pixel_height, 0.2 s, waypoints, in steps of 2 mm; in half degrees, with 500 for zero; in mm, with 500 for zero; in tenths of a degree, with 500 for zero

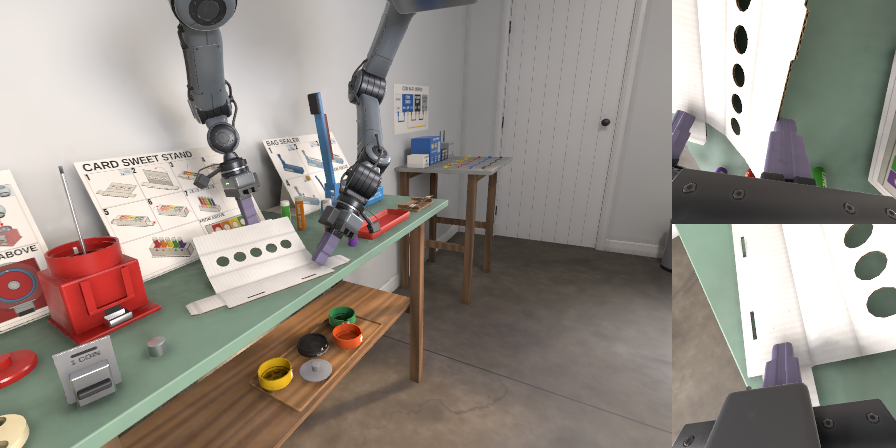R -56 306 743, -54 76 -37, -56 1 83, 0. L -223 235 830, 20 98 -1, -61 13 78, 0. Base. Camera 1176, -2 29 96, 100 6 0

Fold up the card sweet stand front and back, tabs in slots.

R319261430501500499501 L255217477480503498500 B500500500
